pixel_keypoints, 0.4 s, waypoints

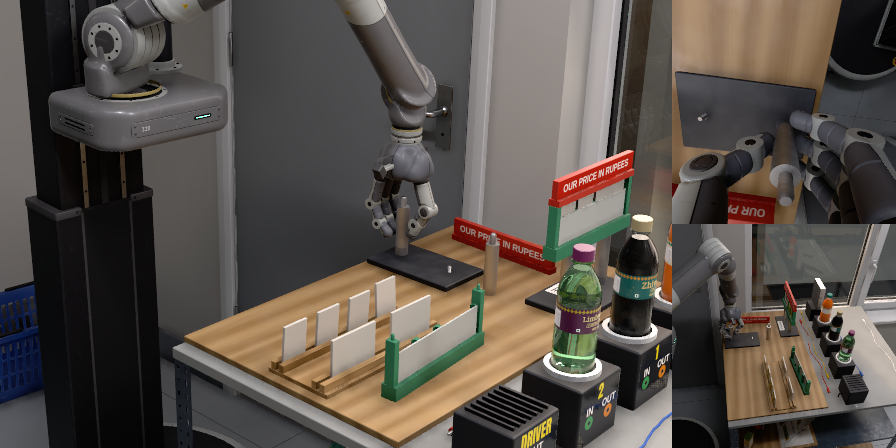R 132 4 2174, -1 93 36, -78 -24 59, 20, tips 0 -22 175, 30 15 176, 0 22 179, -30 15 176. Base. Camera 865, 1 -93 -36

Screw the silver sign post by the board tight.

R568415500566505500565498500t500508497i500500500m500491497r500500500 B500500501
